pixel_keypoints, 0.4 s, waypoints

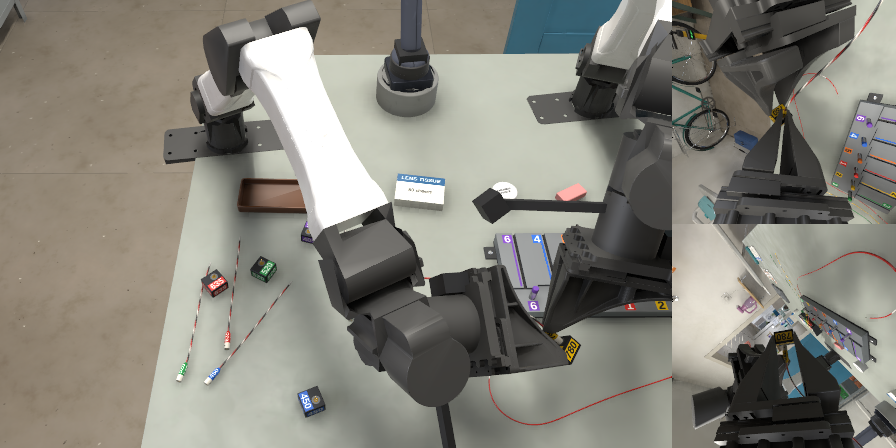R 212 136 617, 93 -3 36, -34 26 90, 24. L 215 96 618, -12 92 38, 17 -35 92, 6. Camera 692, -1 -61 -79

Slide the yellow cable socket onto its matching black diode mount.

R606722500721700508699703493 L745476500710627511715657489
